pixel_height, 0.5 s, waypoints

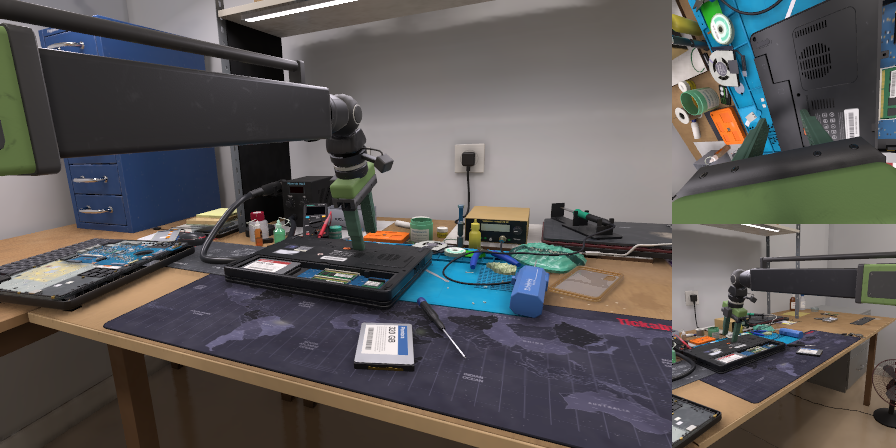R 50 212 812, 15 95 29, -46 33 -83, 55. Camera 272, -1 22 98, 100 5 0

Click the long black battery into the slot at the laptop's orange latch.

R362230065507500496461
